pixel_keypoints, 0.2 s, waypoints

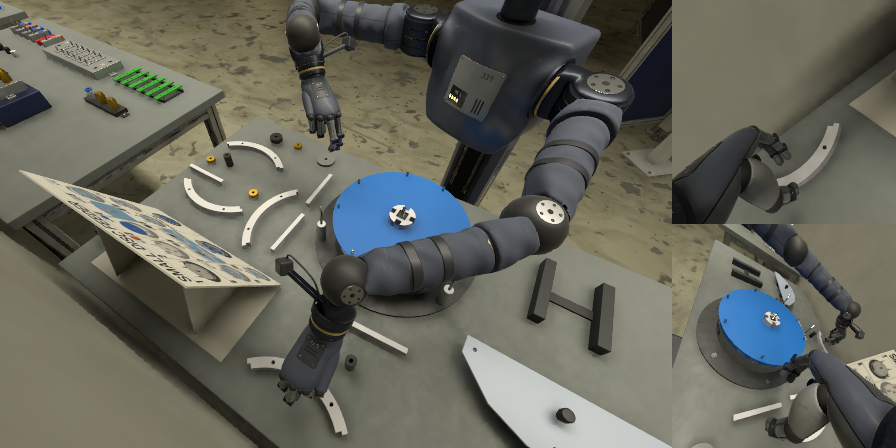R -18 -214 748, -1 60 80, 39 74 -55, 58, tips 15 10 124, 24 83 125, 6 83 125, -10 40 66, -21 39 60. L -56 261 537, -1 60 80, 53 -68 51, 32, tips 15 -24 124, 24 -71 125, 6 -71 125, -10 -40 66, -22 -39 60. Base. Camera 641, 1 -60 -80

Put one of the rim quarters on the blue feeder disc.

R491301500486355503499384497t500500500i500500500m501499500r500500500l500500500 L462692501477696503458741498t500500500i500500500m500500500r500500500l500500500 B500500500
